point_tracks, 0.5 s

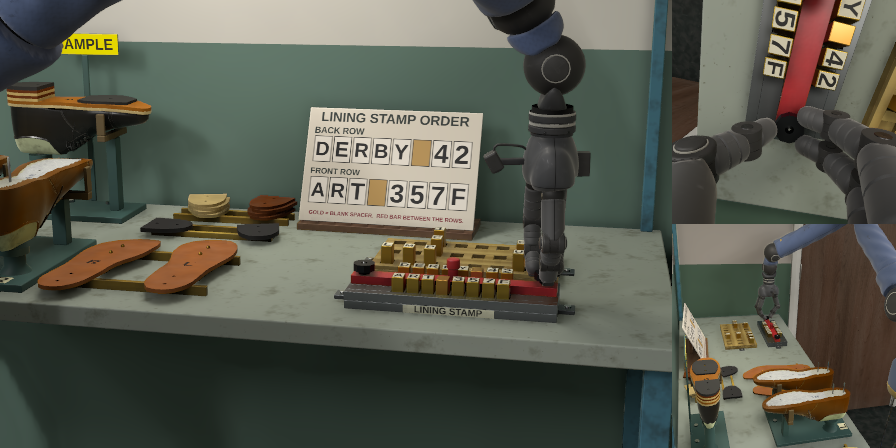R 278 55 1477, 1 97 26, 7 -26 96, 18, tips 0 -18 176, 15 22 178, -15 22 178. Base. Camera 1294, -1 -97 -25
0: (549.1, 175.6, 1.445)
1: (547.4, 268.8, 1.458)
2: (544.2, 260.3, 1.495)
3: (0.000, -0.018, 0.176)
4: (0.015, 0.022, 0.178)
5: (-0.015, 0.022, 0.178)
base: (0.000, 0.000, 0.000)

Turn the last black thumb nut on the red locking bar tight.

0: (547.5, 177.0, 1.447)
1: (537.8, 267.5, 1.471)
2: (550.0, 264.3, 1.484)
3: (0.000, -0.008, 0.172)
4: (0.015, 0.016, 0.176)
5: (-0.015, 0.014, 0.175)
